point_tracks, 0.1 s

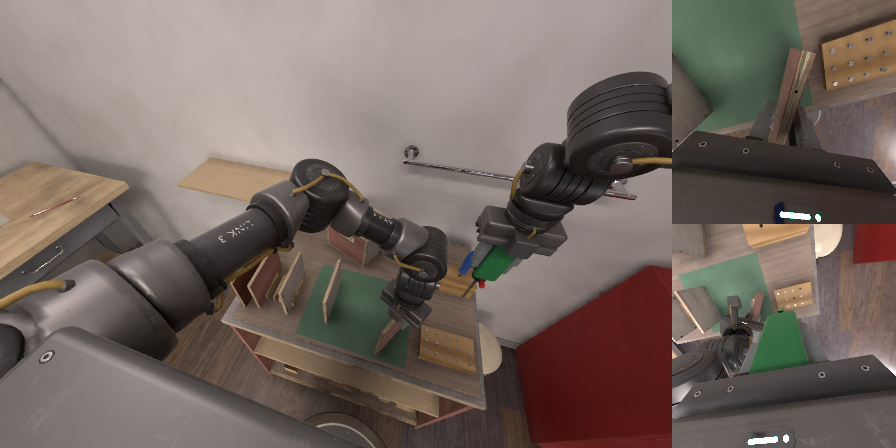R 301 76 479, 0 68 73, 96 21 -20, 42. L 166 257 664, 0 69 73, 69 53 -50, 30. Base. Camera 804, 0 -69 -73
0: (524.4, 219.1, 0.392)
1: (472.7, 258.2, 0.485)
2: (507.0, 266.0, 0.473)
10: (406.0, 297.5, 0.577)
11: (404.4, 325.1, 0.652)
12: (389.4, 311.7, 0.677)
base: (0.000, 0.000, 0.000)

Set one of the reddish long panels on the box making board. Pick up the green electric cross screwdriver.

0: (524.8, 218.8, 0.391)
1: (475.6, 258.7, 0.483)
2: (504.4, 265.2, 0.473)
10: (407.9, 289.7, 0.547)
11: (406.0, 319.3, 0.622)
12: (390.4, 305.4, 0.647)
